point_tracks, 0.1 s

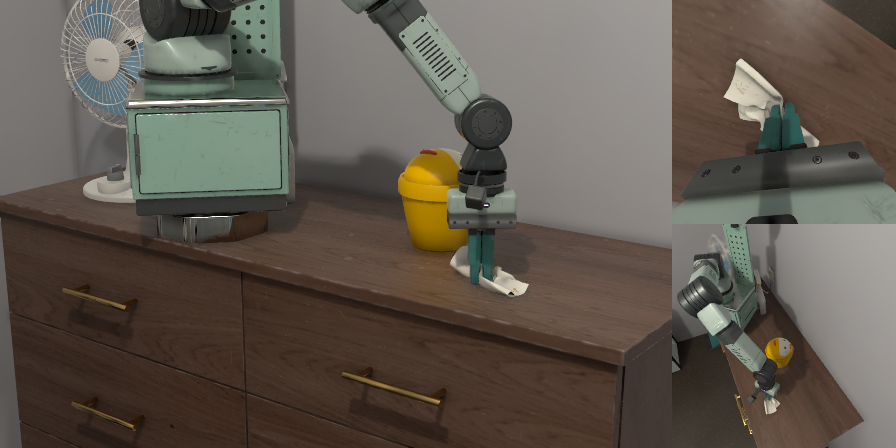R 209 73 1603, 1 97 22, -100 1 3, 6. Camera 511, -1 -96 -27
0: (480.5, 191.9, 1.576)
1: (488.2, 273.3, 1.603)
2: (470.3, 273.4, 1.604)

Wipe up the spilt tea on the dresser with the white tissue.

0: (478.8, 187.2, 1.617)
1: (484.5, 266.5, 1.644)
2: (469.9, 266.5, 1.645)
